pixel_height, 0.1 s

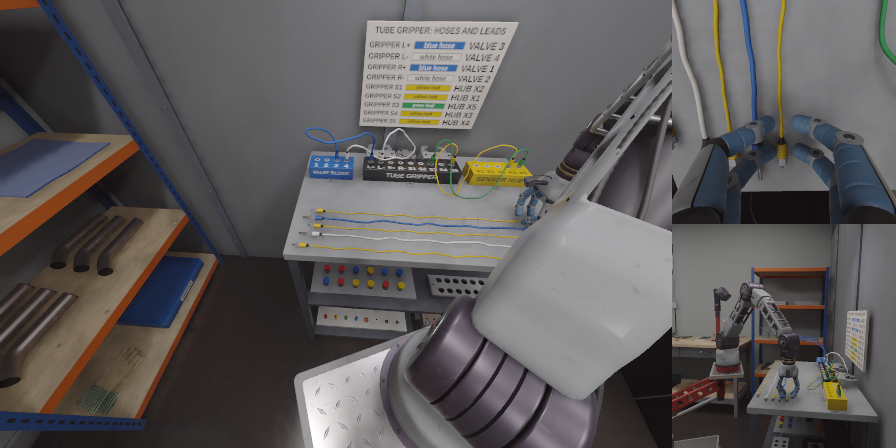R 576 478 468, -3 100 0, 6 0 100, 17, tips 18 -17 146, 18 16 145, -18 17 145, -18 -16 145. Camera 500, 0 74 68, 100 0 0

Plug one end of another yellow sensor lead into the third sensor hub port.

R527217018500500500501t500499501i500501501m500501501r500499501
